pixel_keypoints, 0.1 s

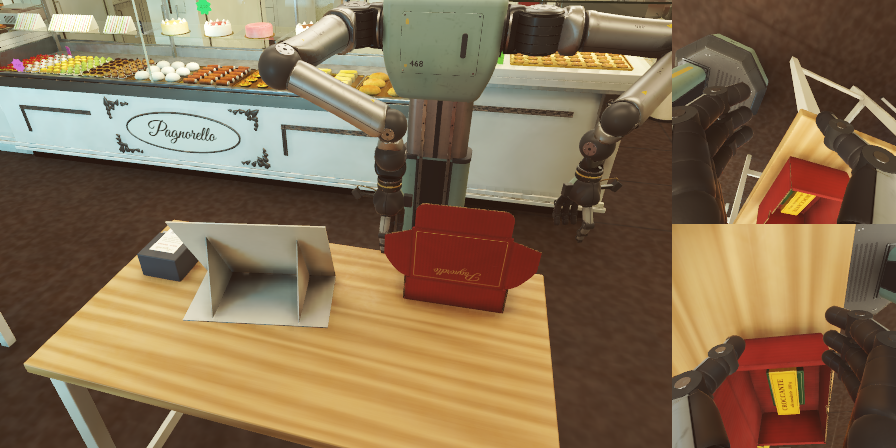R 135 33 1253, 3 84 54, 28 -53 80, 73, tips 0 -46 145, 23 45 147, 0 44 146, -23 44 146. L 621 9 1260, 2 84 55, 6 55 -84, 59, tips 0 40 145, 23 -38 146, 0 -38 147, -23 -37 147. Base. Camera 1642, -3 -83 -55

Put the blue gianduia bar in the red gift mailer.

R527453514523527513532496516t500500500i500500500m500500500r500500500 L746444500742517497726490503t500500500i500501500m500500500r500500500 B500500500
